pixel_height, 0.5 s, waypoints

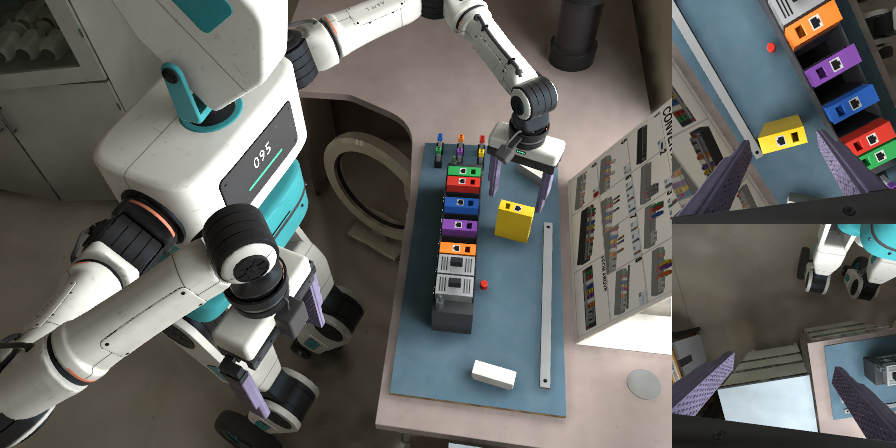R -146 725 352, 0 100 0, 48 0 88, 128. L 254 990 816, 0 100 0, -85 0 52, 85. Base. Camera 1138, -9 78 62, 99 11 0

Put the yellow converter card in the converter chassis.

R287360412 L517196140500485500500 B500500500
